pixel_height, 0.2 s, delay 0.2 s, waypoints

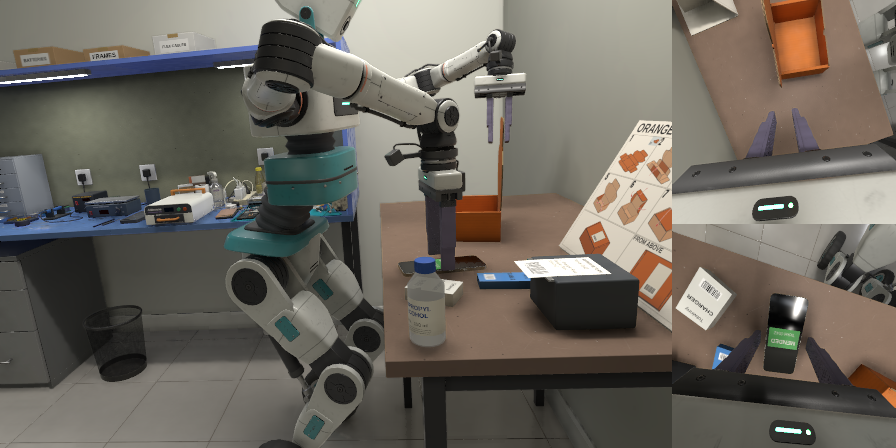R 178 279 839, 0 100 0, -6 0 100, 84. L 432 101 1262, -10 96 -25, -95 -2 31, 30. Base. Camera 303, -2 23 97, 100 8 0

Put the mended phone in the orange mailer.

R440259015500500498493 L498137203500501500500 B500500501
